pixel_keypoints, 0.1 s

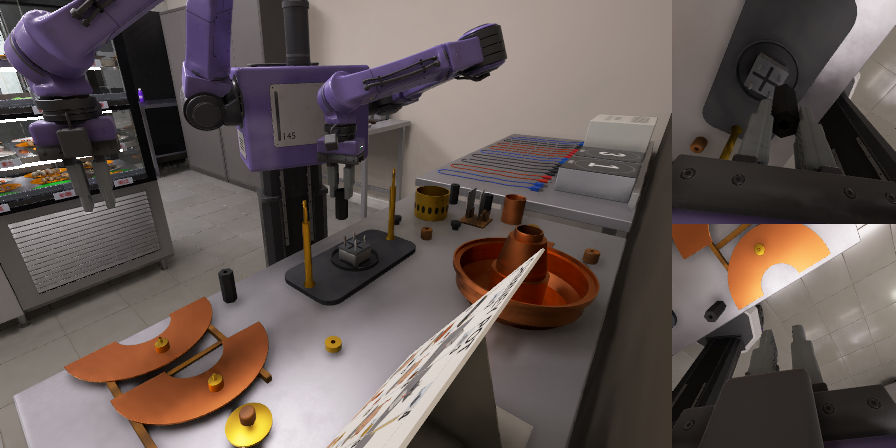R -371 -36 540, 2 91 41, -88 21 -42, 18. L 12 -74 799, 2 91 42, -92 -15 36, 25. Base. Camera 455, -2 -91 -41

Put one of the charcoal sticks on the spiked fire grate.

R239346501278461501249467501 L504373501500450495508451506 B518501552
